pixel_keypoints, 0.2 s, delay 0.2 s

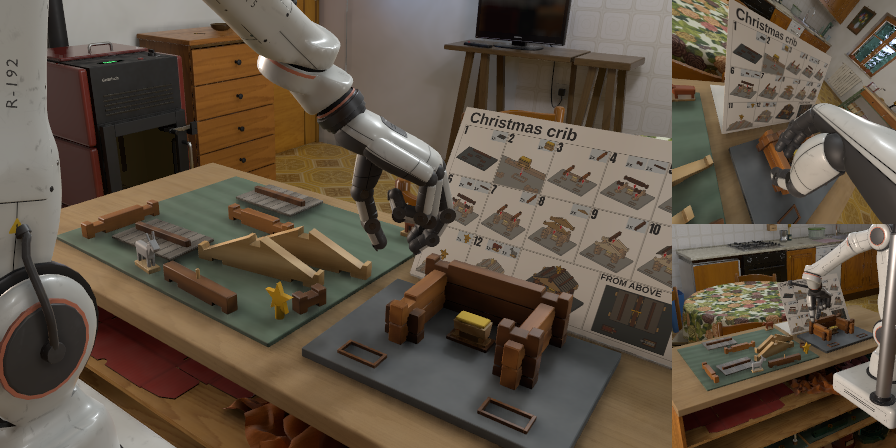R 87 18 892, 0 91 41, 100 -1 2, 29, tips 21 41 176, 34 92 178, 9 92 178, -14 57 93, -30 55 85. Base. Camera 502, 1 -92 -39

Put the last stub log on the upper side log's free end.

R533406512512522518547528503t500500500i500500500m500500500r500500501l500500499 B500500500
